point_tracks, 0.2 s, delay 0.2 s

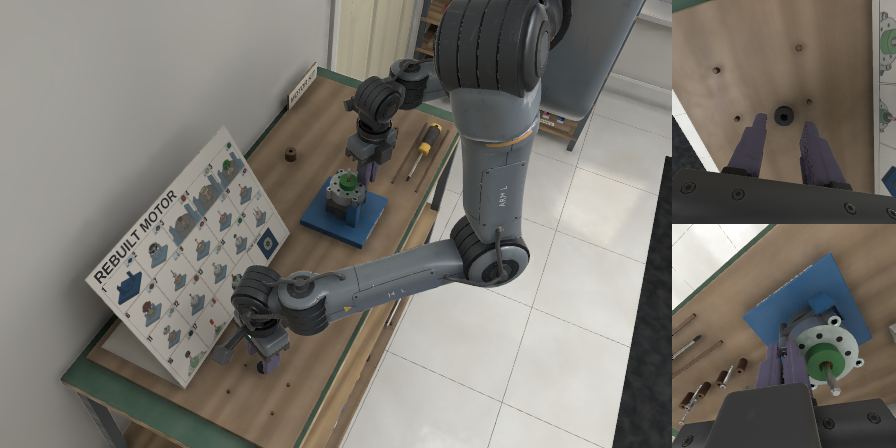R 65 -101 1330, -6 63 77, -76 47 -44, 8. L -131 238 1124, -6 63 77, -64 -62 45, 37. Base. Camera 1087, 6 -63 -78
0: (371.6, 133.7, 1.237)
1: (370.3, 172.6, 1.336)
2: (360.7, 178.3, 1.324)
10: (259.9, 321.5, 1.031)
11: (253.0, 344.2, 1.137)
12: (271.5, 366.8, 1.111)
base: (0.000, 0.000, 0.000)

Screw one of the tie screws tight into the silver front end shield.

0: (371.4, 134.1, 1.236)
1: (371.0, 177.2, 1.328)
2: (359.6, 174.6, 1.330)
10: (259.8, 321.6, 1.031)
11: (252.9, 344.4, 1.137)
12: (271.4, 367.0, 1.111)
